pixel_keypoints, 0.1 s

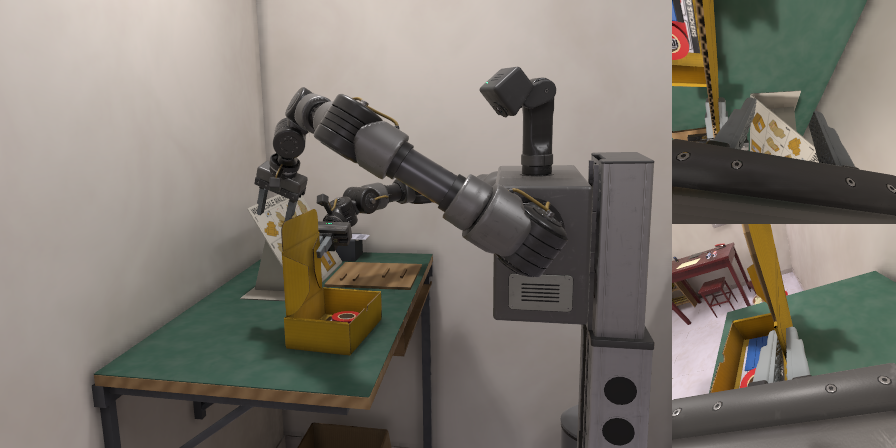R -48 71 1577, -32 48 -82, -94 -3 34, 7. L -147 -21 1502, -22 81 54, -90 -38 21, 62. Base. Camera 553, -4 -98 -20

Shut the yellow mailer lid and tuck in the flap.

R495508501483544503476543501 L460415534435471526464490526 B500500500
